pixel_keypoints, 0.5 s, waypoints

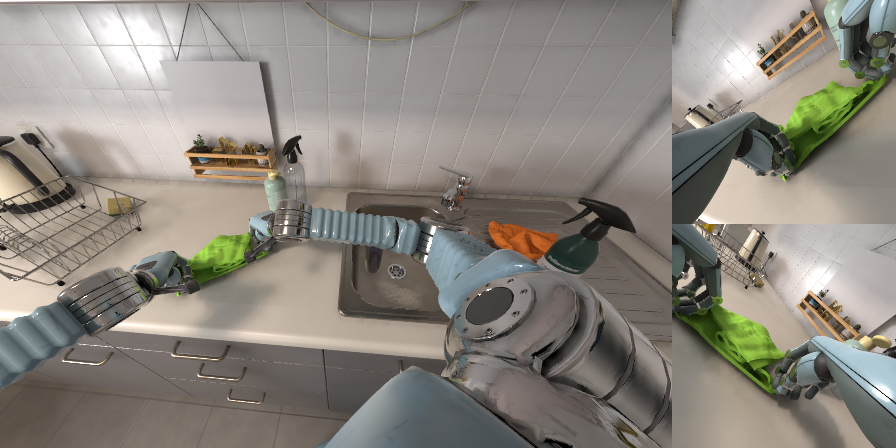R -194 60 622, 0 76 65, -63 -50 59, 0, tips 16 82 123, 24 89 127, 6 88 127, -11 90 123, -28 93 106. L -371 146 542, 0 76 65, 44 58 -68, 0, tips 16 -78 126, 25 -89 127, 7 -90 127, -11 -90 122, -28 -93 106. Camera 480, 0 -76 -65

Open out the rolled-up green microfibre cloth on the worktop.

R418474485429530486426524487t502508497i499492497m500497499r500500500l500500500 L321538501347593501347584501t501488495i497508497m499505498r500500500l500500500
